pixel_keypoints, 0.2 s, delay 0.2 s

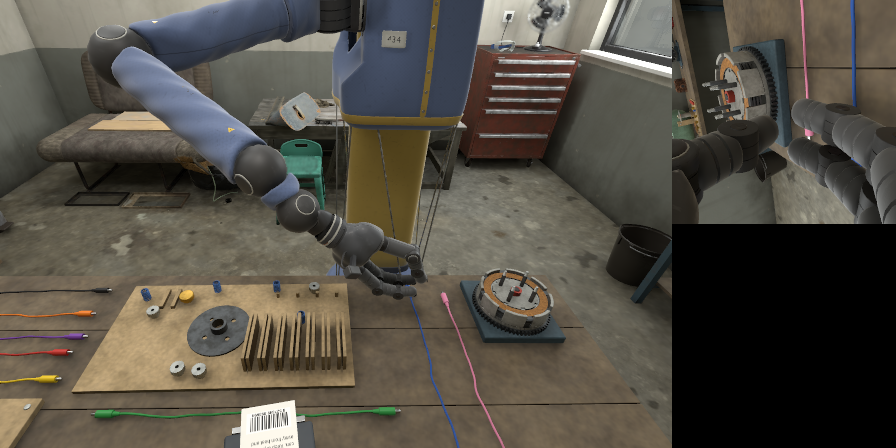R 150 109 683, 82 50 27, -55 59 58, 7, tips 0 -16 177, 15 15 178, -15 14 178. Base. Camera 579, 1 -82 -57

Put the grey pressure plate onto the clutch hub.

R485523462529582484521586480t500500500i500499500m500500500 B500500500
